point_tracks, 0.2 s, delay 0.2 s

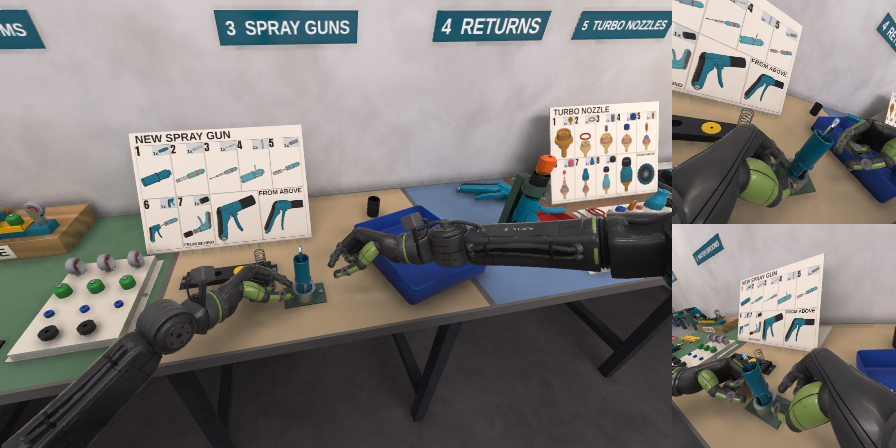R 1 88 599, -75 64 15, -40 -62 67, 4, tips 15 33 124, 16 60 125, 6 44 74, -10 40 66, -21 40 59. L -101 133 604, 87 26 41, 20 58 -79, 4, tips 15 -33 124, 15 -61 125, 7 -43 75, -10 -40 66, -21 -39 60. Base. Head -11 35. Camera 1283, 0 -81 -58
0: (381.2, 228.6, 0.581)
1: (337.9, 270.6, 0.591)
2: (333.2, 262.2, 0.606)
3: (0.015, 0.033, 0.124)
4: (0.016, 0.060, 0.125)
5: (0.006, 0.044, 0.074)
6: (-0.010, 0.040, 0.066)
7: (-0.021, 0.040, 0.059)
10: (225.6, 277.1, 0.555)
11: (286.0, 292.2, 0.595)
12: (285.2, 283.4, 0.613)
13: (0.015, -0.033, 0.124)
14: (0.015, -0.061, 0.125)
15: (0.007, -0.043, 0.075)
16: (-0.010, -0.040, 0.066)
17: (-0.021, -0.039, 0.060)
base: (0.000, 0.000, 0.000)
head: (-0.199, 0.620)

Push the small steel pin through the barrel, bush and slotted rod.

0: (382.1, 249.7, 0.597)
1: (333.0, 282.2, 0.604)
2: (330.7, 273.8, 0.623)
3: (0.015, 0.034, 0.124)
5: (0.006, 0.044, 0.073)
7: (-0.022, 0.040, 0.059)
10: (225.6, 277.1, 0.554)
11: (286.0, 292.2, 0.594)
12: (285.2, 283.3, 0.613)
16: (-0.010, -0.040, 0.067)
